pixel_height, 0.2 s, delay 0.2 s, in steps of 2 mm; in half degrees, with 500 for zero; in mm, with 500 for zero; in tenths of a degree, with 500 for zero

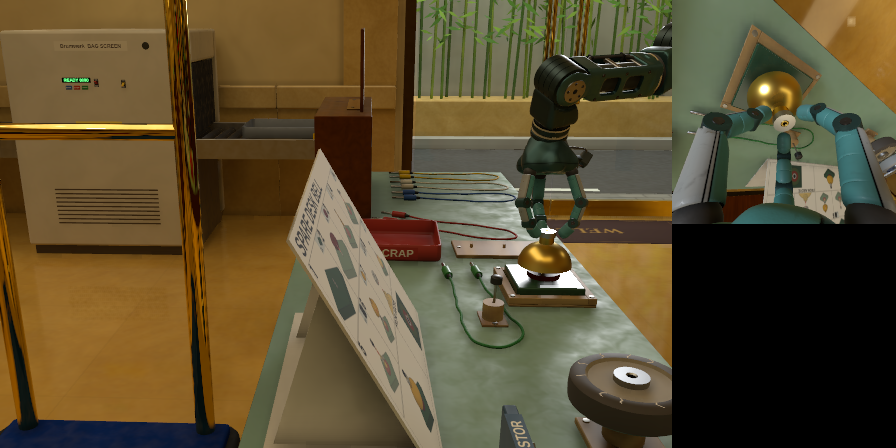R 351 332 1048, 0 96 -28, -1 -28 -96, 35, tips 0 -25 152, 23 13 153, -22 13 152. Base. Camera 1323, 0 29 96, 100 0 0

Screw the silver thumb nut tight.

R546229495500397501500i500500500m500500500 B500500500
